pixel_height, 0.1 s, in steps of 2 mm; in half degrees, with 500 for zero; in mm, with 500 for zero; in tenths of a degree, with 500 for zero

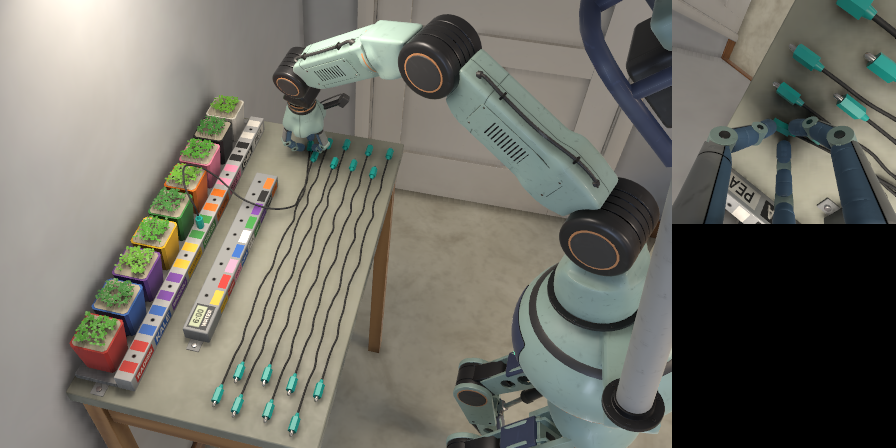R -62 1038 1178, 5 96 28, -16 28 -94, 19, tips 0 -19 146, 15 6 144, -16 9 146. Base. Camera 1909, 0 74 67, 100 0 0

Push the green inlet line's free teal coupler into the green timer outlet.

R308143433499500500501t500500501i501503502m500500500
